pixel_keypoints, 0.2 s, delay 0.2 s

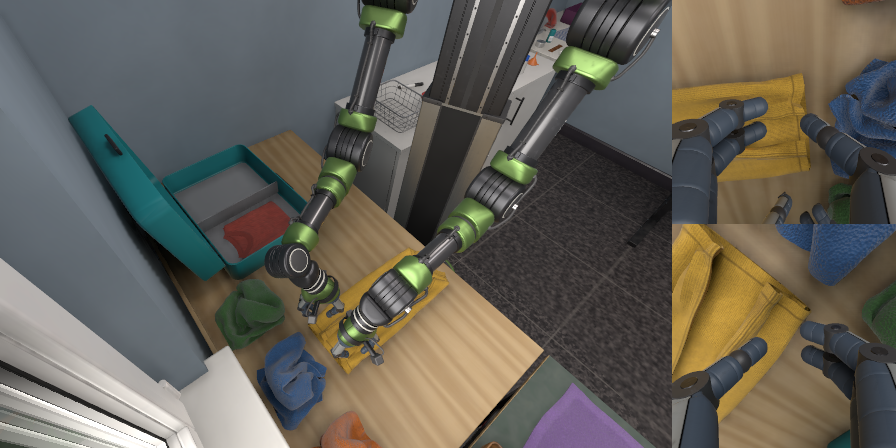R -40 229 905, -3 63 77, -99 -12 6, 27, tips 0 -23 146, 12 22 147, -12 22 147. L 43 304 844, -3 64 77, -89 33 -31, 27, tips 0 22 145, 12 -22 147, -12 -22 147. Base. Camera 942, 3 -64 -77

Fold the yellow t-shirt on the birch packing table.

R484602518494636516474633517t500500500i500500500m500500500 L519661520506696516525683519t500500500i500501500m500501500 B500500500
